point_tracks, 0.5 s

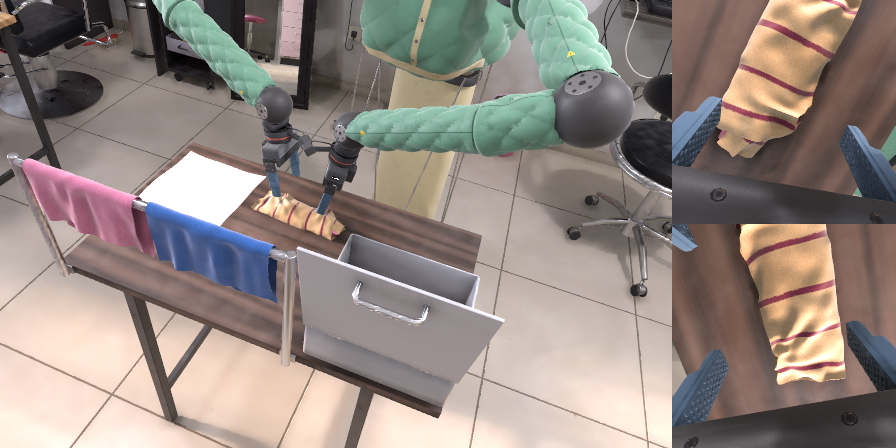R -130 -112 1273, 8 81 58, -38 56 -73, 100. L -28 -72 1244, -32 67 67, 15 -66 74, 100. Camera 1653, 10 -72 -69
0: (278.6, 138.3, 1.203)
1: (295.4, 169.3, 1.317)
2: (274.3, 192.0, 1.229)
10: (339.6, 159.2, 1.164)
11: (327.9, 180.9, 1.289)
12: (320.2, 209.9, 1.200)

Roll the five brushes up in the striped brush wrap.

0: (278.1, 141.8, 1.191)
1: (296.9, 169.9, 1.307)
2: (275.9, 195.6, 1.225)
10: (338.8, 162.1, 1.155)
11: (331.5, 182.2, 1.282)
12: (316.1, 210.7, 1.198)
